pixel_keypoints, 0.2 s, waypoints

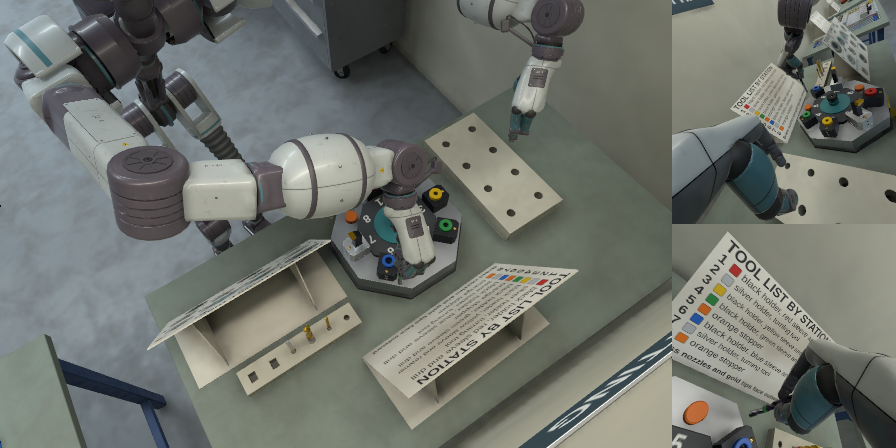R 147 95 1033, -15 57 81, 36 80 -49, 0, tips 21 42 153, 24 69 155, 9 55 80. L 430 -237 1143, 7 47 88, 25 -86 44, 24, tips 22 -27 153, 22 -89 155, 8 -54 92. Base. Camera 1164, -7 -46 -89

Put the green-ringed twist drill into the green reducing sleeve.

R600487504581531502586541502t501508498i501492497m500500500 L690298500677342500675362500t500500500i500500500m500500500 B500500500
